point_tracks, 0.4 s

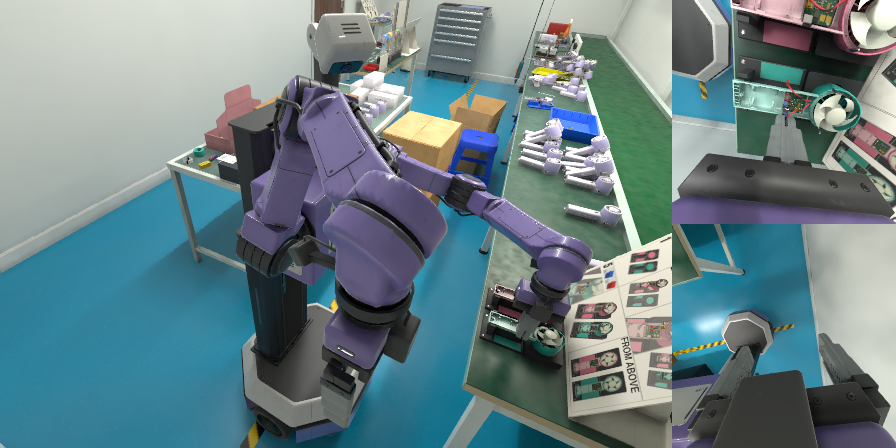R 27 169 398, -5 79 61, -50 51 -70, 94. L 425 243 789, -9 84 53, 90 31 -32, 2. Base. Camera 720, 5 -79 -61
0: (370.0, 303.1, 0.325)
1: (378.8, 334.2, 0.438)
2: (333.5, 415.8, 0.358)
10: (544.3, 291.3, 0.725)
11: (527.5, 332.2, 0.785)
12: (517.1, 328.3, 0.792)
base: (0.000, 0.000, 0.000)

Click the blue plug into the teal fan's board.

0: (369.8, 303.3, 0.325)
1: (378.7, 334.4, 0.438)
2: (333.3, 415.9, 0.358)
10: (552.4, 291.5, 0.707)
11: (534.2, 333.1, 0.768)
12: (524.4, 329.4, 0.775)
